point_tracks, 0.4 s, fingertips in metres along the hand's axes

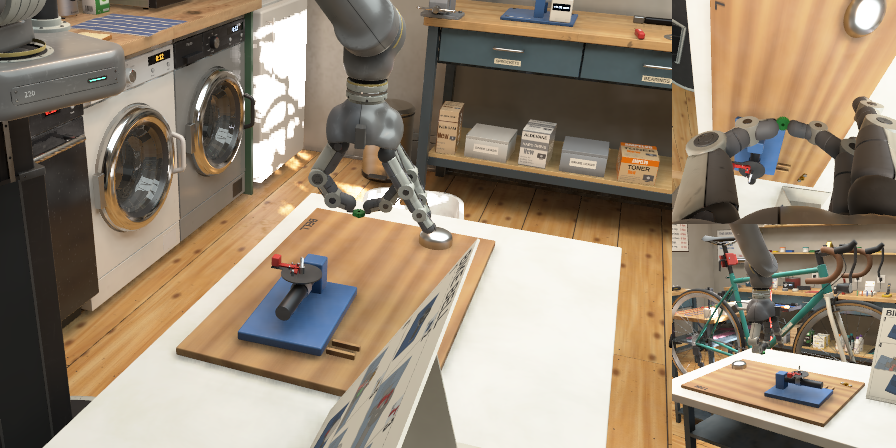R 37 -22 1240, -4 91 42, 99 10 -11, 10, tips 0 -19 158, 30 98 176, 0 14 160, -30 106 171. Camera 1478, 4 -91 -42
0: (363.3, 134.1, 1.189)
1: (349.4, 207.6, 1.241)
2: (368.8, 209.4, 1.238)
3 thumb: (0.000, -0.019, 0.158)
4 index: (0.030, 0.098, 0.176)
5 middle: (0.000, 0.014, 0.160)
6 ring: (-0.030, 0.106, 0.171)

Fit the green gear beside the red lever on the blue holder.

0: (321.9, 148.1, 1.089)
1: (312.2, 227.1, 1.142)
2: (325.1, 229.9, 1.136)
3 thumb: (0.000, -0.015, 0.156)
5 middle: (0.000, 0.009, 0.158)
6 ring: (-0.030, 0.109, 0.170)
